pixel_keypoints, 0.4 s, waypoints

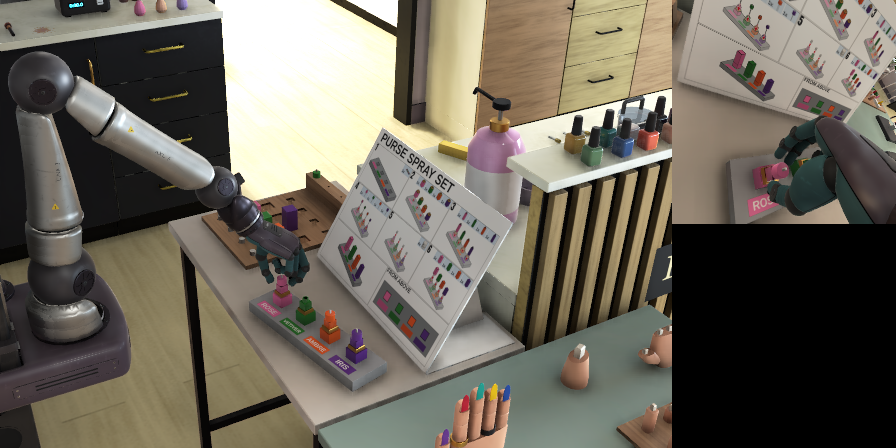R -107 103 1674, -2 86 51, 100 0 4, 27, tips 15 26 124, 23 68 125, 6 68 125, -10 40 66, -22 39 60. Base. Camera 1033, 1 -86 -51

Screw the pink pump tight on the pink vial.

R445499499435583493456572505t500500500m500500500r500500499l500500500 B500500500
